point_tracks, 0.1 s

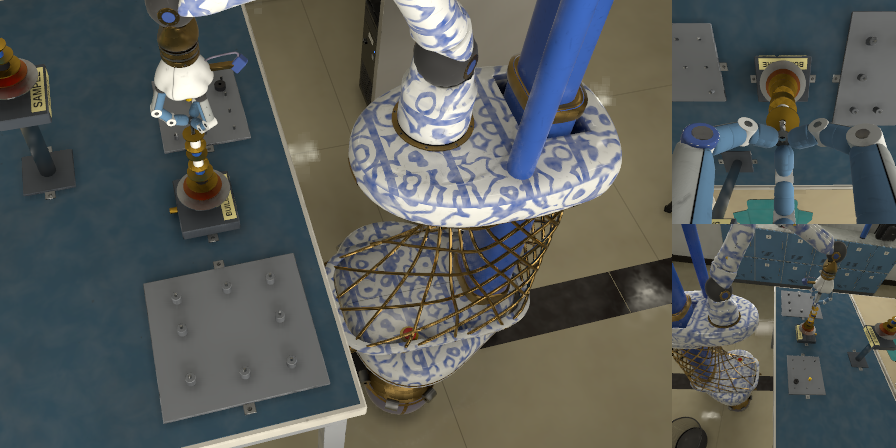R -244 -172 1313, -4 58 81, -26 78 -57, 10, tips 0 -15 132, 11 6 132, -10 6 132. Base. Camera 2028, 3 -58 -82
0: (181.8, 68.3, 1.215)
1: (193.7, 114.8, 1.321)
2: (187.2, 127.3, 1.304)
3: (0.000, -0.015, 0.132)
4: (0.011, 0.006, 0.132)
5: (-0.010, 0.006, 0.132)
base: (0.000, 0.000, 0.000)

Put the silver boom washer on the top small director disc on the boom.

0: (182.2, 70.8, 1.219)
1: (193.6, 117.7, 1.324)
2: (188.0, 128.6, 1.310)
3: (0.000, -0.012, 0.131)
4: (0.011, 0.005, 0.131)
5: (-0.009, 0.003, 0.131)
